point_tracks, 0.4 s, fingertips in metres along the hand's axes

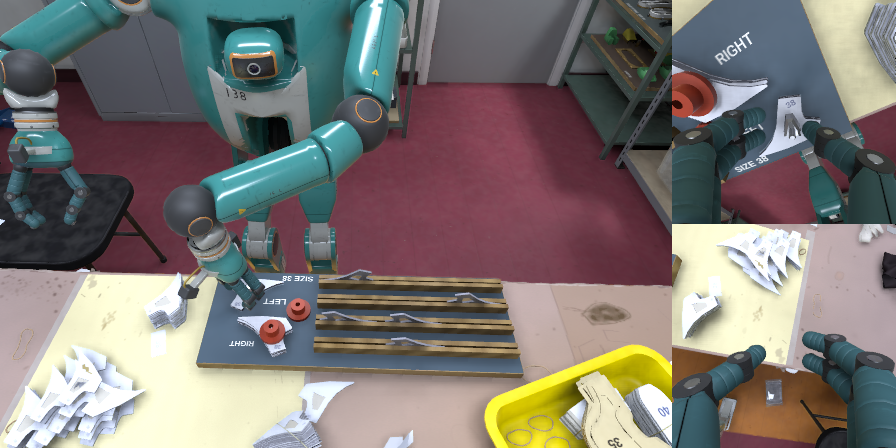R -489 -12 732, -1 96 27, -97 5 -22, 33, tips 0 -26 145, 12 25 146, -12 25 147. L -175 120 766, 9 59 80, -82 -42 40, 34, tips 0 26 145, 12 -25 147, -12 -25 147. Base. Camera 716, -1 -67 -74
0: (39.8, 145.5, 0.700)
1: (69.0, 215.2, 0.738)
2: (34.4, 216.6, 0.726)
3 thumb: (0.000, -0.026, 0.145)
4 index: (0.012, 0.025, 0.146)
5 middle: (-0.012, 0.025, 0.147)
10: (217.2, 254.4, 0.670)
11: (227.6, 282.6, 0.777)
12: (249.1, 296.8, 0.755)
13 thumb: (0.000, 0.026, 0.145)
14 index: (0.012, -0.025, 0.147)
15 middle: (-0.012, -0.025, 0.147)
base: (0.000, 0.000, 0.000)

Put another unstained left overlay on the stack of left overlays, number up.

0: (39.8, 145.5, 0.700)
1: (69.2, 215.2, 0.738)
2: (34.4, 216.6, 0.726)
10: (261.7, 228.5, 0.670)
11: (263.3, 275.5, 0.758)
12: (285.8, 287.3, 0.731)
13 thumb: (0.000, 0.025, 0.145)
15 middle: (-0.012, -0.024, 0.147)
